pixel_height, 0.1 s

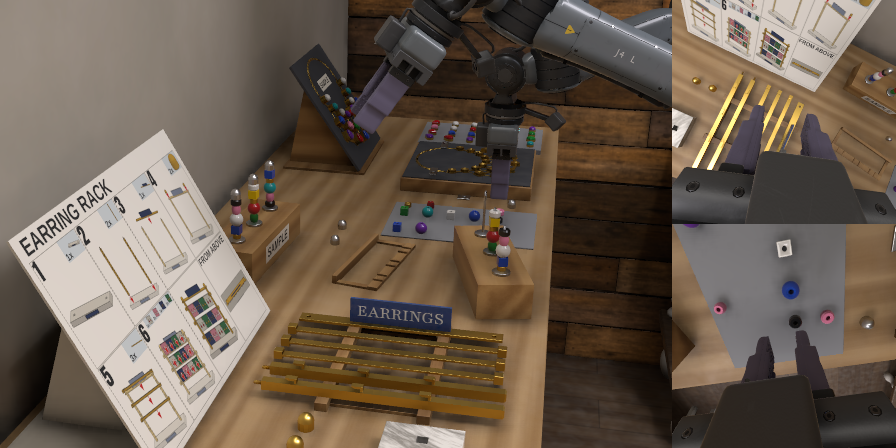R 292 583 1672, 0 100 0, 20 0 98, 25. L 41 328 1214, -57 82 -3, -5 -1 100, 40. Base. Camera 655, 0 36 93, 100 -1 0

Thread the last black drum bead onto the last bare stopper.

R499198049500501500500 L365113327 B500500500
